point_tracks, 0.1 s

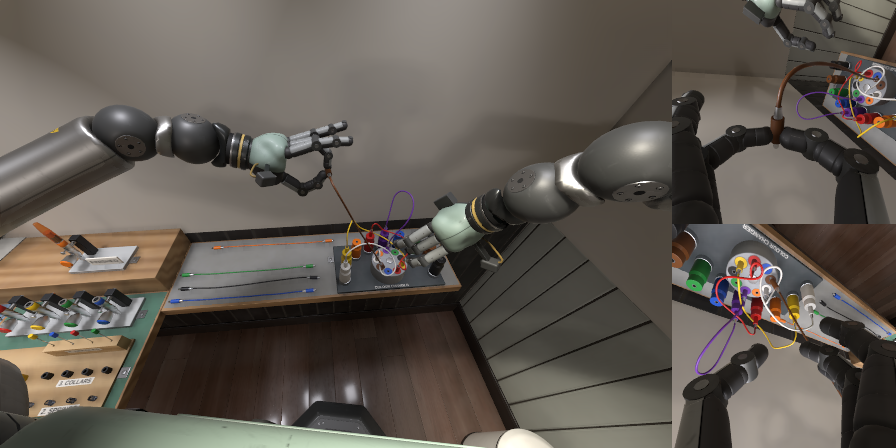R 175 36 496, -37 32 87, -71 51 -48, 29, tips 0 -24 145, 23 41 147, 0 23 147, -23 41 147. L -15 -99 453, 93 16 34, -34 73 59, 5, tips 0 6 129, 23 -79 145, 0 -17 130, -23 -89 140. Base. Camera 1514, 0 -69 -72
0: (463.3, 221.4, 0.391)
1: (421.8, 233.3, 0.508)
2: (409.6, 245.8, 0.484)
3: (0.000, -0.024, 0.145)
4: (0.023, 0.041, 0.147)
5: (0.000, 0.023, 0.147)
6: (-0.023, 0.041, 0.147)
10: (264.7, 156.9, 0.412)
11: (325.2, 178.2, 0.460)
12: (329.3, 167.3, 0.446)
13: (0.000, 0.006, 0.129)
14: (0.023, -0.079, 0.145)
15: (0.000, -0.017, 0.130)
16: (-0.023, -0.089, 0.140)
base: (0.000, 0.000, 0.000)

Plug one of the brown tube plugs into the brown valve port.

0: (463.3, 221.4, 0.392)
1: (421.9, 233.3, 0.508)
2: (409.6, 245.8, 0.484)
3: (0.000, -0.025, 0.145)
4: (0.023, 0.042, 0.147)
10: (270.6, 141.3, 0.393)
11: (335.5, 158.9, 0.435)
12: (338.8, 151.1, 0.418)
13: (0.000, -0.011, 0.116)
14: (0.023, -0.080, 0.145)
15: (0.000, 0.010, 0.112)
